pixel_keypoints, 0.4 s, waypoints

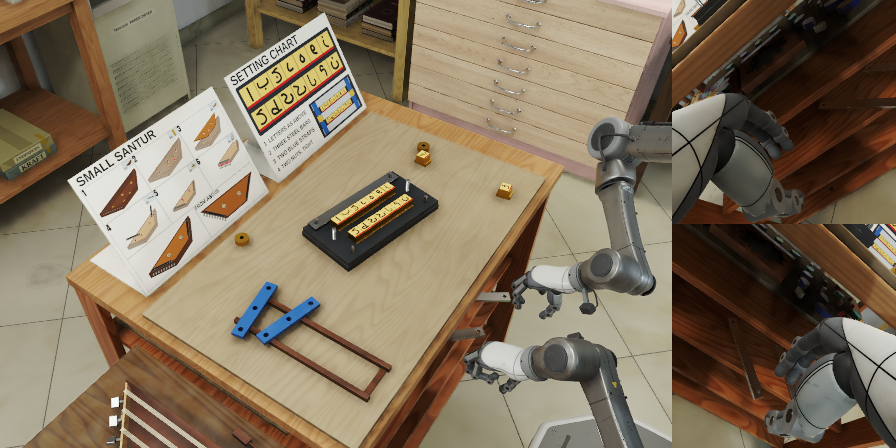R 448 192 1461, -5 69 72, -80 -46 38, 39, tips 14 24 134, 25 79 135, 7 79 135, -11 44 71. L 321 321 1328, -6 69 73, 82 45 -36, 45, tips 14 -20 134, 26 -81 135, 7 -82 135, -11 -43 71. Base. Camera 1843, 0 -72 -70

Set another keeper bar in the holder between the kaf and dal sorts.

R697591539692648535675627538t500500500i500499500m500498501r500500501 L661695536661750535633721537t500502500i500499500m500499500r500500500 B500500500
